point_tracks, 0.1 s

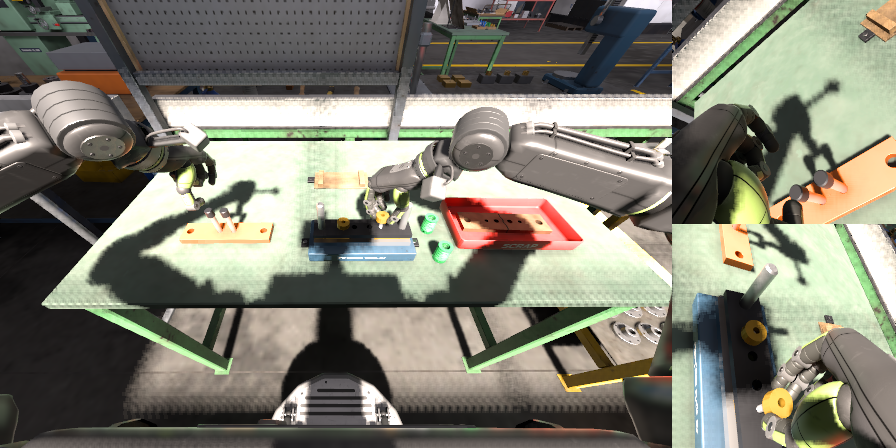R 99 -19 481, 0 67 75, -82 -42 38, 20, tips 16 28 124, 21 63 125, 4 62 126, -12 56 122, -28 58 110. L -268 -60 469, 0 67 74, 2 74 -67, 31, tips 16 -16 107, 16 -79 108, 6 -43 74, -10 -41 66, -22 -39 60. Base. Head 0 48. Camera 439, 0 -67 -74
0: (391.6, 166.5, 0.392)
1: (389.8, 218.1, 0.474)
2: (373.0, 210.4, 0.489)
3: (0.016, 0.028, 0.124)
4: (0.021, 0.063, 0.125)
5: (0.004, 0.062, 0.126)
6: (-0.012, 0.056, 0.122)
7: (-0.028, 0.058, 0.110)
10: (177.2, 139.9, 0.380)
11: (202.4, 202.4, 0.452)
12: (211.3, 186.5, 0.486)
13: (0.016, -0.016, 0.107)
14: (0.016, -0.079, 0.108)
15: (0.006, -0.043, 0.074)
16: (-0.010, -0.041, 0.066)
17: (-0.022, -0.039, 0.060)
base: (0.000, 0.000, 0.000)
head: (0.002, 0.836)

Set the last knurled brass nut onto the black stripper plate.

0: (392.1, 167.6, 0.391)
1: (387.1, 218.0, 0.475)
2: (376.4, 213.2, 0.485)
3: (0.017, 0.041, 0.120)
4: (0.021, 0.057, 0.123)
5: (0.004, 0.056, 0.124)
10: (177.1, 139.7, 0.379)
11: (202.4, 202.2, 0.451)
12: (211.3, 186.4, 0.485)
13: (0.016, -0.015, 0.108)
14: (0.016, -0.080, 0.108)
head: (0.001, 0.834)
